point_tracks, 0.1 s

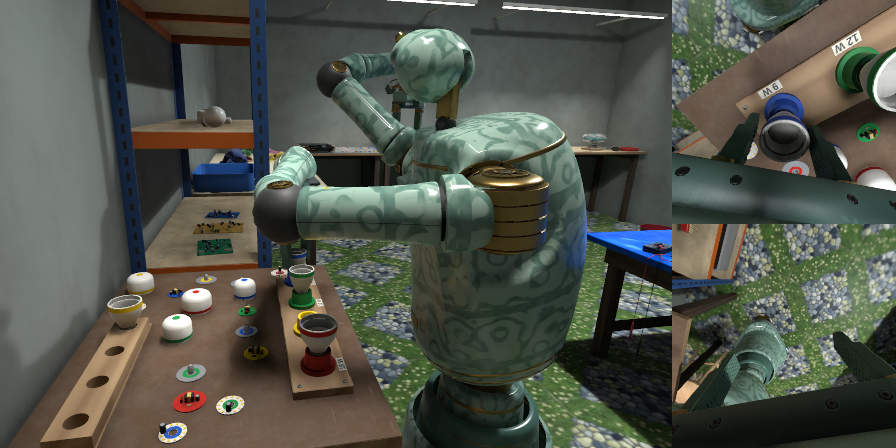R 217 -278 1286, -2 97 26, 65 -19 74, 110. L -91 80 958, -1 96 26, -54 22 -81, 57. Base. Camera 411, 2 -96 -27
0: (408.3, 91.2, 1.255)
1: (394.1, 132.8, 1.239)
2: (416.5, 131.7, 1.334)
10: (294.6, 206.8, 0.926)
11: (284.4, 262.9, 0.927)
12: (305.3, 253.4, 0.989)
base: (0.000, 0.000, 0.000)

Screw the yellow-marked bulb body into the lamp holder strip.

0: (408.4, 91.1, 1.255)
1: (394.2, 132.7, 1.238)
2: (416.6, 131.6, 1.334)
10: (295.0, 206.7, 0.925)
11: (292.1, 263.9, 0.921)
12: (298.3, 252.2, 0.994)
